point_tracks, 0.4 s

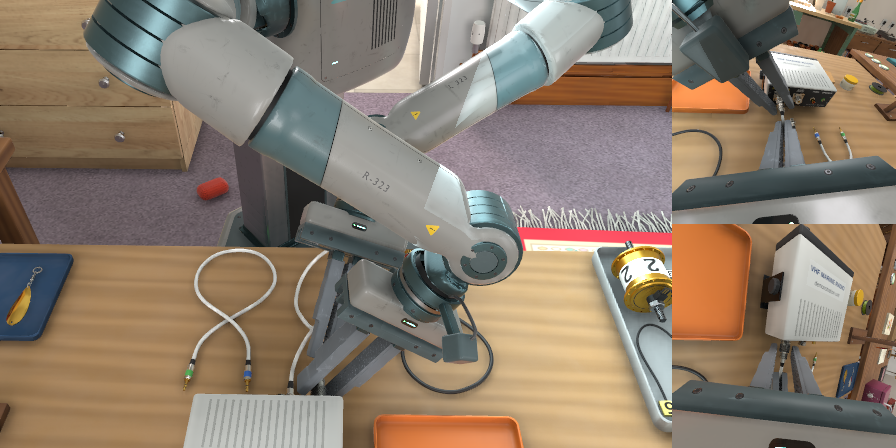R -18 182 711, -59 66 47, -81 -44 -39, 26. L -18 150 753, -27 95 -17, -94 -30 -19, 4. Camera 677, 0 -73 -69
0: (385.6, 322.8, 0.654)
1: (335.7, 391.5, 0.720)
2: (302.4, 377.9, 0.702)
10: (346.6, 252.3, 0.774)
11: (310.6, 345.7, 0.751)
12: (329.6, 351.0, 0.756)

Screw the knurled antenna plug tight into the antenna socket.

0: (396.1, 327.5, 0.661)
1: (334.4, 391.7, 0.722)
2: (304.2, 376.0, 0.701)
10: (345.9, 252.2, 0.774)
11: (311.8, 346.3, 0.751)
12: (327.6, 350.6, 0.755)
